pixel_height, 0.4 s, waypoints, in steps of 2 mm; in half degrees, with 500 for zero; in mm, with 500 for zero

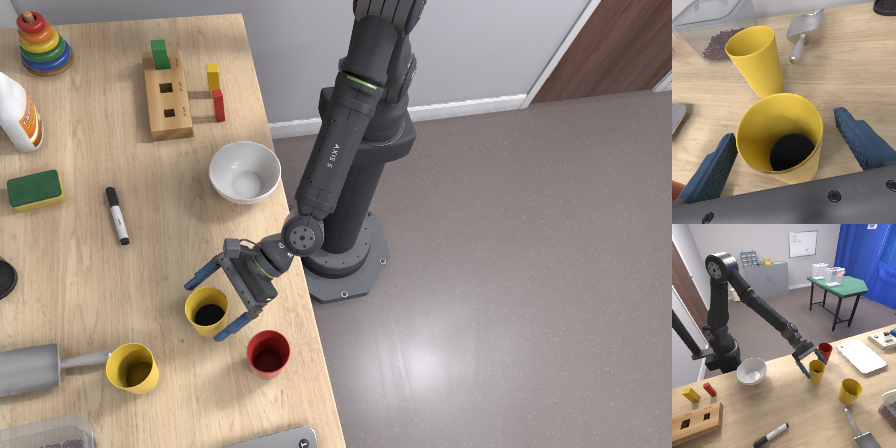R -114 886 287, -71 50 -49, -56 0 83, 100. Camera 1867, 12 88 47, 99 -13 0

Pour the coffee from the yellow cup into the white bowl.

R206308490500500500432
